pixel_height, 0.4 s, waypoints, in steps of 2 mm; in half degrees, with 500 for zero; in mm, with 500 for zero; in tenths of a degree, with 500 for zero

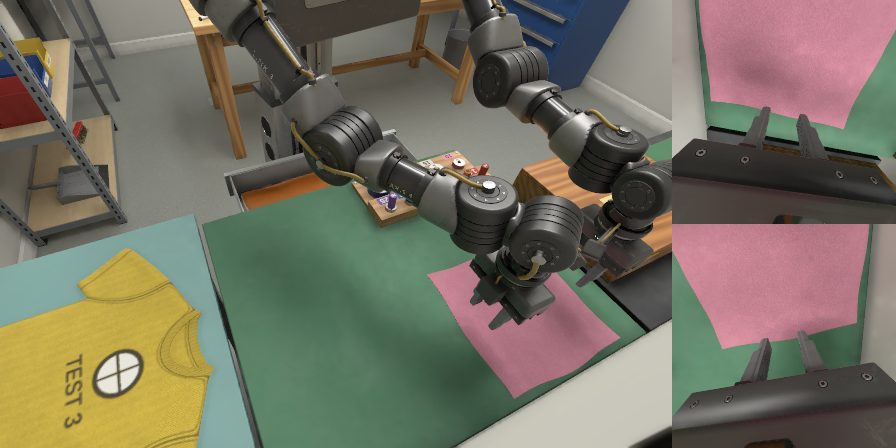R 268 543 273, 0 100 0, 41 0 -91, 38. L 453 544 357, 0 100 0, -42 0 91, 38. Base. Camera 1406, 2 76 65, 100 -2 0

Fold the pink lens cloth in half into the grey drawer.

R474322406499500501500 L559282406500500499500 B500500500
